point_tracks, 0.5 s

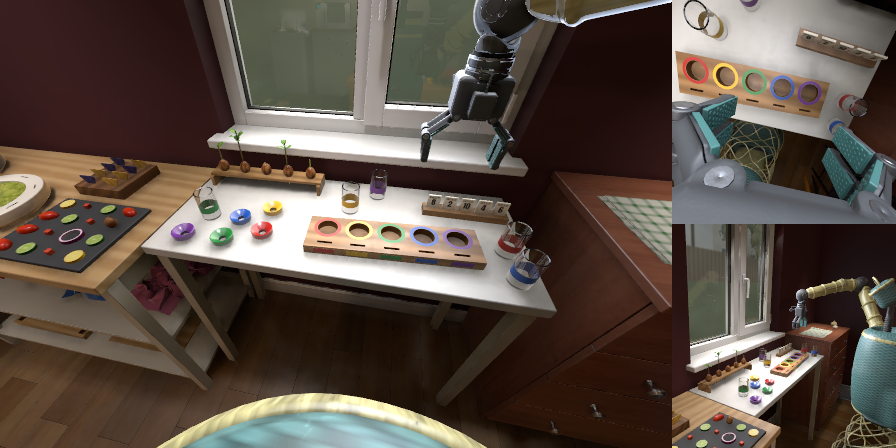R 234 -125 501, 0 75 67, 97 15 -17, 112. Base. Camera 1296, 0 -75 -67
0: (478.4, 91.8, 0.421)
1: (420.6, 155.1, 0.512)
2: (492.1, 162.6, 0.490)
base: (0.000, 0.000, 0.000)

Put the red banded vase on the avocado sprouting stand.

0: (521.3, 125.8, 0.452)
1: (468.9, 180.8, 0.540)
2: (518.5, 186.7, 0.524)
